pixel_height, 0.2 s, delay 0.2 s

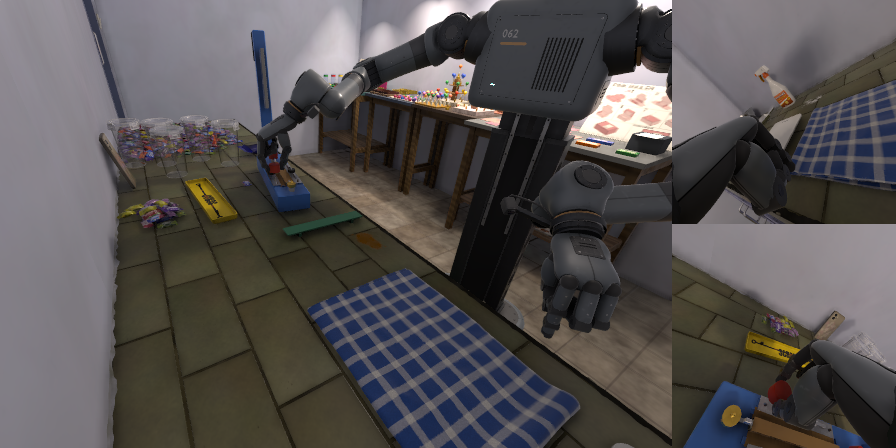R -157 285 798, 0 100 -1, -99 0 -17, 10, tips 14 27 123, 25 64 125, 6 45 63, -14 42 56. L 317 324 293, -10 94 -32, 31 34 89, 0, tips 24 -44 81, 24 -47 124, 6 -44 75, -13 -41 67. Base. Camera 395, 2 50 87, 100 -4 0

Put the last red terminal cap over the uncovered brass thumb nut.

R289168112500500499490t513540482i497463479m500500500r500500500 L553327071t500500500i500501500m500500501r500500500
